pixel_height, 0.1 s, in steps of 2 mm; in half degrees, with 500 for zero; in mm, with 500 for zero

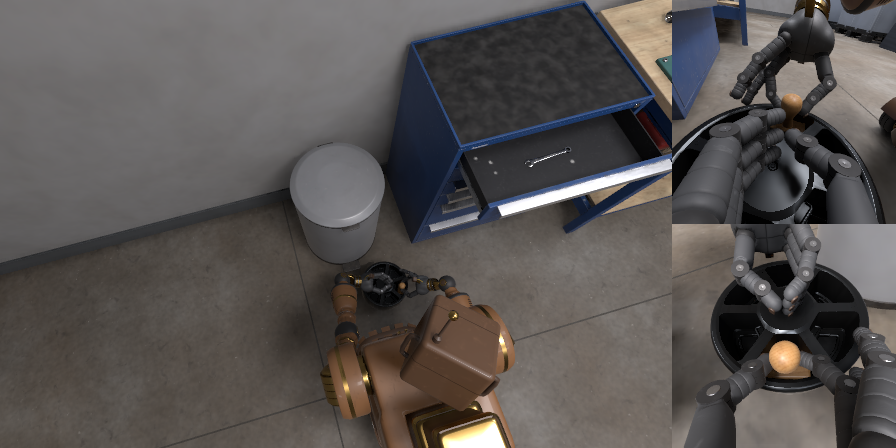R 273 1817 374, -73 67 10, 13 0 99, 19, tips 0 -18 145, 23 77 146, 0 19 147, -23 79 145. L 195 1808 386, 95 30 -1, 1 -6 -100, 0, tips 0 10 145, 23 -8 147, 0 -8 146, -23 -9 147. Camera 1975, -3 93 36, 100 3 0

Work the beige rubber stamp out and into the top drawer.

R403285082500500501485t500529485i500500500m500455471r500500500 L386284078498500502500t500500500i500500500m500500501r500489504
